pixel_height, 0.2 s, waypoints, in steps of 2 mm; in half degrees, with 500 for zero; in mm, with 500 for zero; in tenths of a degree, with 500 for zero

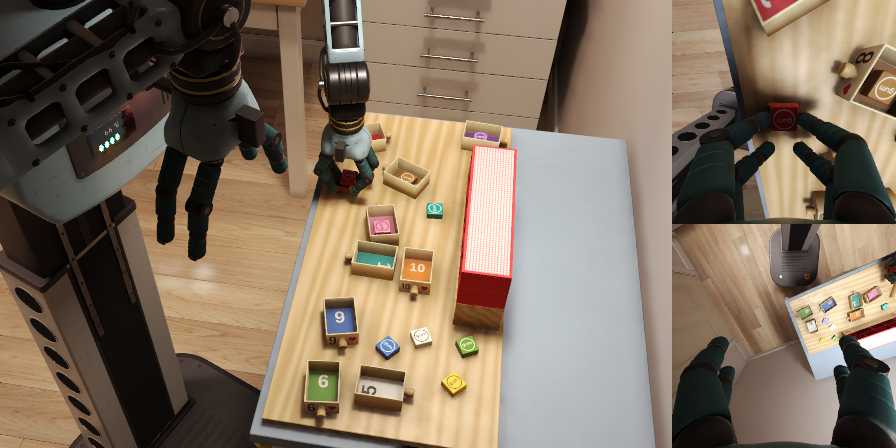R -111 561 542, 0 100 0, 53 0 85, 112, tips 19 -66 131, 19 66 131, -19 66 131, -19 -66 131. L 13 1027 1026, 0 100 0, 97 0 -26, 25, tips 19 21 131, 19 -20 131, -19 -18 130, -19 18 130. Base. Camera 1873, 0 74 67, 100 1 0

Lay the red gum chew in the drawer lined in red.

R223193657500500500500 L345174431500501500486t500498500i500504499m500500500r500500500 B500500500
